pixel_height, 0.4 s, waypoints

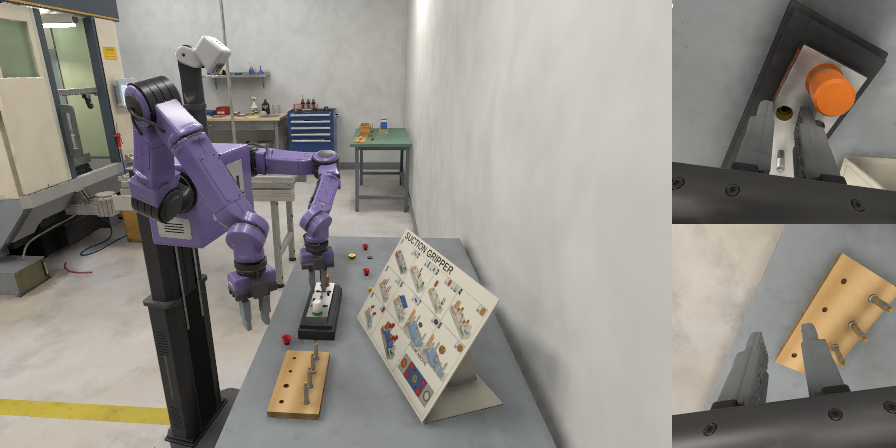R -190 528 841, 0 100 0, 84 0 54, 32. L -67 617 1159, -1 100 0, 99 1 16, 22. Base. Camera 689, -1 34 94, 100 2 0

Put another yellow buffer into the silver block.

R255319162 L334278099500500500516 B500500500
